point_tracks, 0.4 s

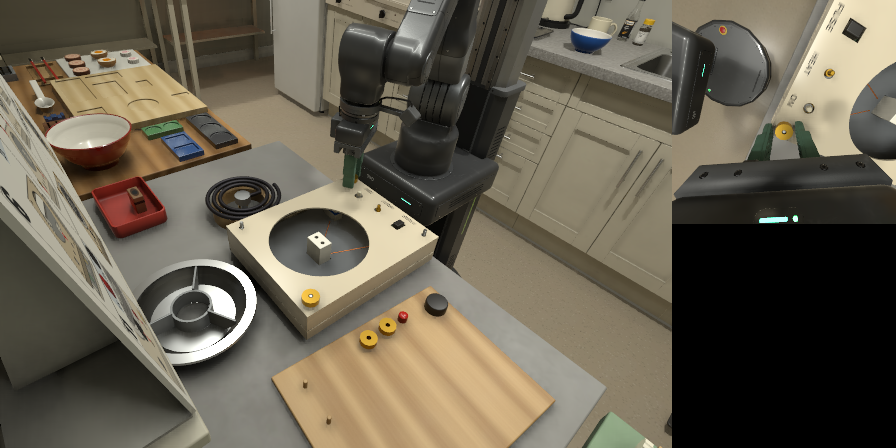R 30 -91 747, -7 76 65, -34 59 -73, 31. Base. Camera 1345, 8 -76 -65
0: (358.1, 115.5, 0.669)
1: (355.0, 168.1, 0.766)
2: (346.7, 181.7, 0.728)
base: (0.000, 0.000, 0.000)

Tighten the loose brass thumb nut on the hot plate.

0: (358.2, 115.7, 0.669)
1: (352.1, 172.2, 0.754)
2: (350.0, 177.8, 0.739)
